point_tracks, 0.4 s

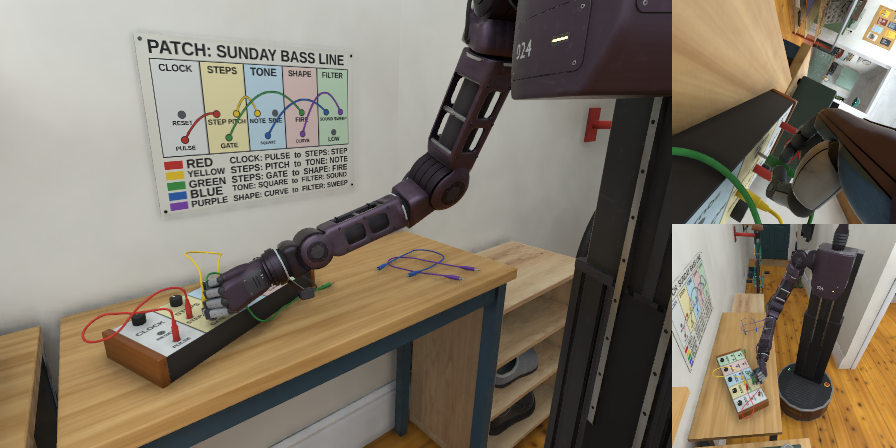R -217 137 634, -88 29 39, -28 34 -90, 0, tips 15 29 91, 16 46 92, 6 38 54, -9 36 47, -18 35 43. Base. Camera 378, -2 -96 -28
0: (263.6, 288.3, 0.588)
1: (209.9, 301.2, 0.643)
2: (202.9, 307.6, 0.625)
3: (0.015, 0.029, 0.091)
4: (0.016, 0.046, 0.092)
5: (0.006, 0.038, 0.054)
6: (-0.009, 0.036, 0.047)
7: (-0.018, 0.035, 0.043)
base: (0.000, 0.000, 0.000)

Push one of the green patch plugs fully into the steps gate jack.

0: (264.5, 291.5, 0.590)
1: (210.8, 304.0, 0.645)
2: (203.9, 310.5, 0.627)
3: (0.018, 0.046, 0.081)
4: (0.020, 0.030, 0.080)
5: (0.006, 0.037, 0.053)
